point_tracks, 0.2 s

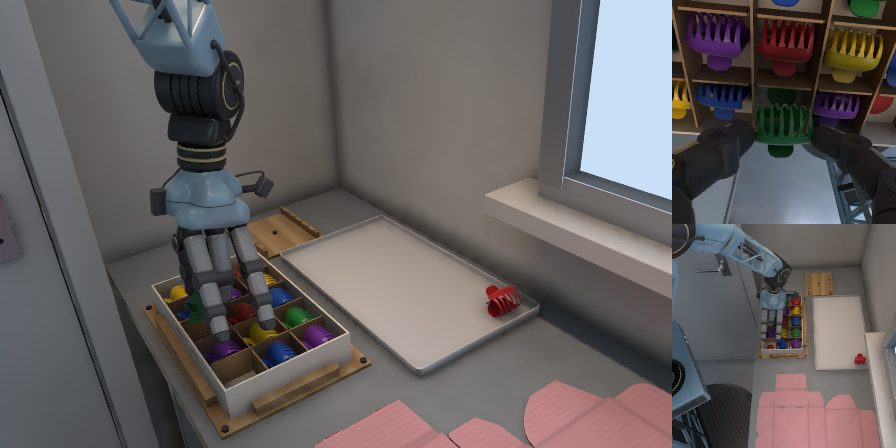R -179 92 792, -6 94 35, 57 32 -76, 43, tips 0 -35 176, 30 121 160, 0 32 178, -30 122 160. Base. Camera 527, -8 -89 -46
0: (201.6, 206.9, 0.750)
1: (193.8, 281.5, 0.816)
2: (212.5, 300.7, 0.768)
3: (0.000, -0.035, 0.176)
4: (0.030, 0.121, 0.160)
5: (0.000, 0.032, 0.178)
6: (-0.030, 0.122, 0.160)
base: (0.000, 0.000, 0.000)

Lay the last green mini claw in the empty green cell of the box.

0: (201.8, 209.7, 0.754)
1: (195.0, 285.1, 0.817)
2: (212.6, 302.8, 0.771)
3: (0.000, -0.034, 0.176)
5: (0.000, 0.030, 0.178)
